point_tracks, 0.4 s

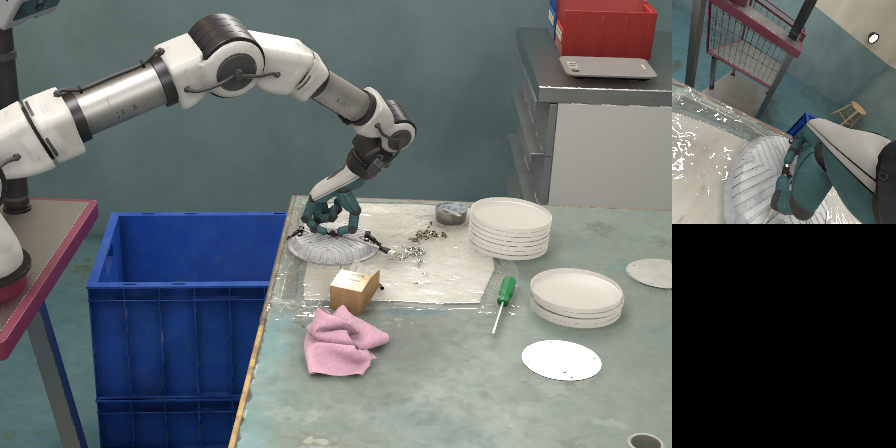R -6 22 2048, 5 93 36, -97 -4 25, 9, tips 17 29 106, 18 63 108, 7 44 68, -10 41 60. Camera 869, 2 -92 -40
0: (327.9, 173.2, 2.004)
1: (339.2, 235.6, 2.044)
2: (323.8, 234.9, 2.052)
3: (0.017, 0.029, 0.106)
4: (0.018, 0.063, 0.108)
5: (0.007, 0.044, 0.068)
6: (-0.010, 0.041, 0.060)

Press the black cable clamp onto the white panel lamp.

0: (327.8, 176.0, 2.006)
1: (338.6, 238.2, 2.047)
2: (324.7, 237.5, 2.054)
3: (0.017, 0.030, 0.105)
4: (0.018, 0.060, 0.107)
